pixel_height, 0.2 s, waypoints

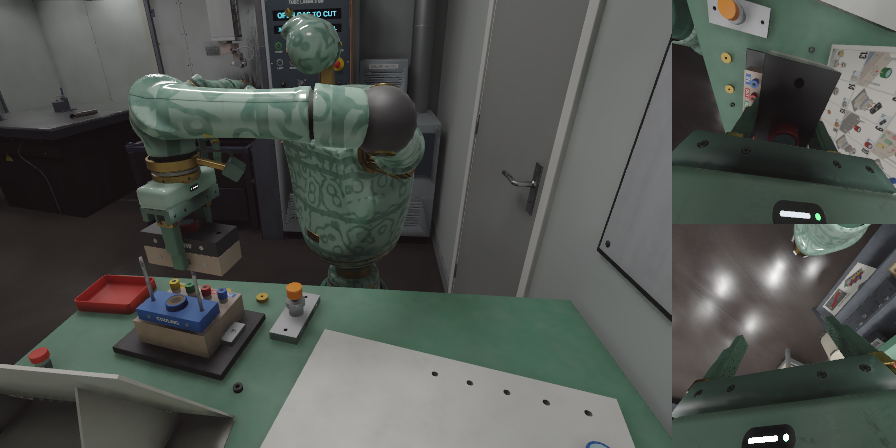R -410 311 1125, 0 100 0, 61 0 -79, 110. L -227 277 481, -1 100 0, -30 0 -96, 56. Base. Camera 497, -1 44 90, 100 2 0

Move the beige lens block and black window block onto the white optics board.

R211158186500500500500 L225260213500500499490 B500500500
